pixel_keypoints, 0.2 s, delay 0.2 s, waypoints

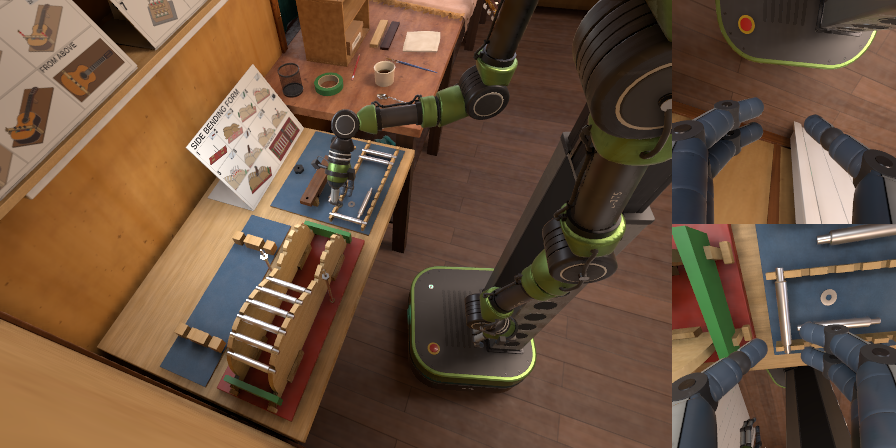R 21 -79 1153, 11 55 83, 39 -79 48, 27, tips 0 -23 145, 12 21 146, -12 21 147. L 455 346 1147, 10 56 82, 99 2 -14, 34, tips 0 26 146, 12 -25 147, -12 -25 147. Base. Camera 1846, -10 -55 -83

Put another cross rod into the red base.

R504432527505477527510462523t500500500i500500500m500500500 L662652500662674499640672501t500500500i500500500m500500500 B499500500
